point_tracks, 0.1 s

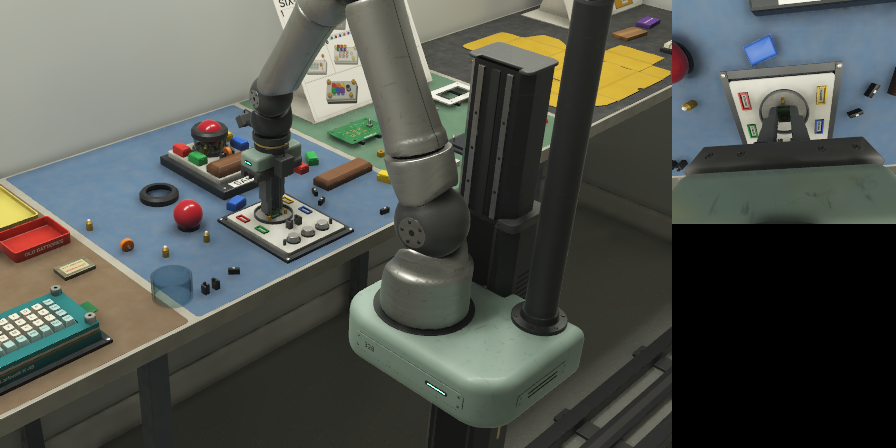R -122 -37 1753, -3 86 50, 71 -34 62, 17. Base. Camera 883, 3 -86 -50
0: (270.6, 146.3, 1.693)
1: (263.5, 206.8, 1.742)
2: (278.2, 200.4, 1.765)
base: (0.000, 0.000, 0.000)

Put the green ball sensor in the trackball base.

0: (270.6, 147.7, 1.695)
1: (264.5, 207.7, 1.745)
2: (277.2, 202.2, 1.765)
